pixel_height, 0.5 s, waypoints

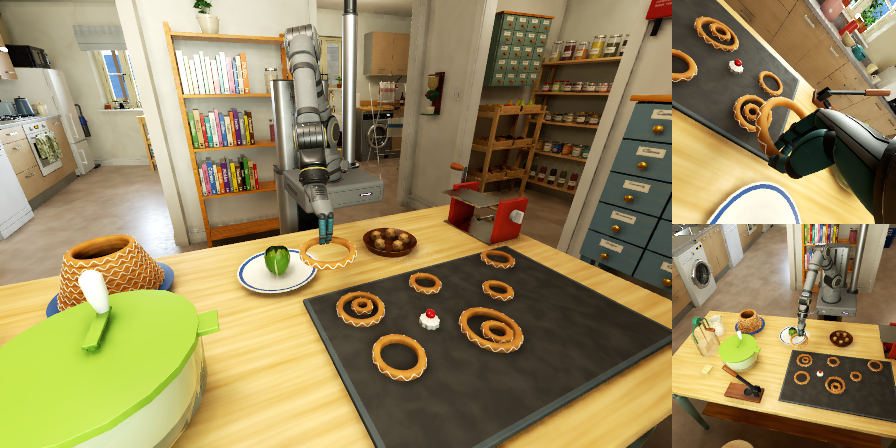R -27 296 586, -1 100 9, 19 10 -98, 8, tips 13 30 104, 17 50 105, 4 51 105. Base. Camera 433, 0 41 91, 100 1 0

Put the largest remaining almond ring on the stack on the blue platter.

R226224165501566500492t501514495i500489496m500495498 B500500500
